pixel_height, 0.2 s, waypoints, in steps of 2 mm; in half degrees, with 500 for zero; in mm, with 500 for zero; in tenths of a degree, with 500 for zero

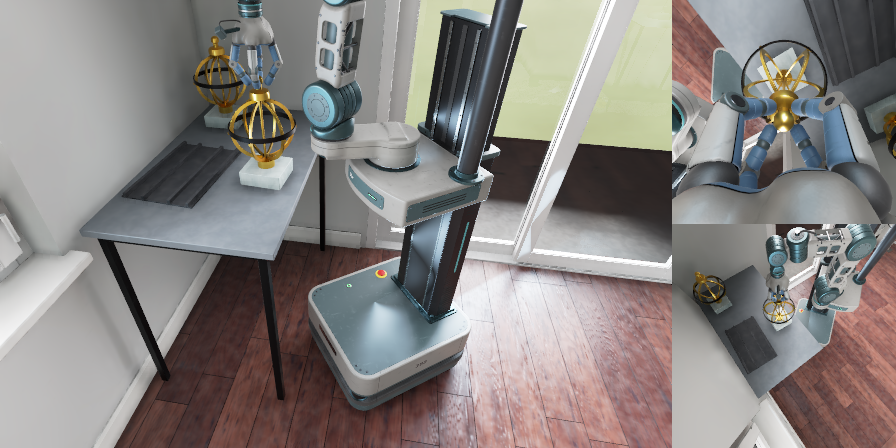R -209 382 1121, 0 100 0, -5 0 100, 35, tips 0 -27 157, 27 0 157, 0 27 157, -27 0 157. Base. Camera 1457, 1 62 78, 100 -2 0

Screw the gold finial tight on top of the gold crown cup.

R257078538500444500499t500500500i500500500m500500500r501500500 B501500500
